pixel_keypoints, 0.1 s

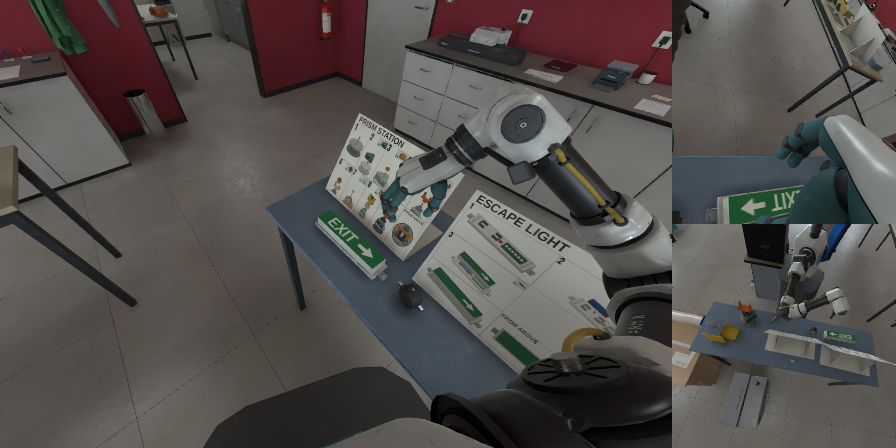R 148 -23 516, -1 63 78, -100 6 -6, 57, tips 15 11 124, 23 83 125, 6 83 126, -10 40 66, -22 39 60. Base. Camera 673, 0 -66 -75

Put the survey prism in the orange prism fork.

R594419511594487510557491506t500500500i500499500m500500500r500500500l500500500
